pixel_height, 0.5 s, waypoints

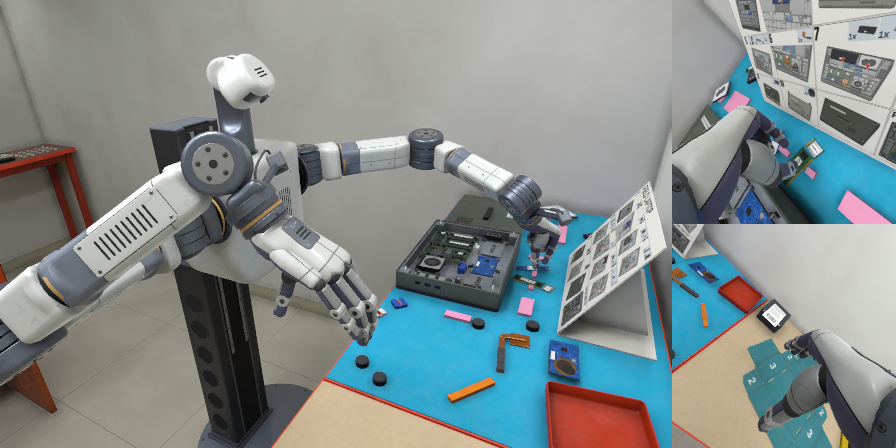R -33 324 439, 0 100 0, 94 0 -33, 96, tips 15 -12 123, 21 106 124, 4 106 125, -13 107 122, -28 104 102. L 490 556 939, -2 100 -2, -85 -2 -52, 10, tips 15 -28 125, 15 -64 125, 6 -43 74, -10 -40 66, -21 -39 60. Base. Camera 628, -2 41 91, 100 5 0

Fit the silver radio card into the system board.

R321314304 L545264065500483500499t499500500i500500500m500500500r500500500l500500499 B500500500
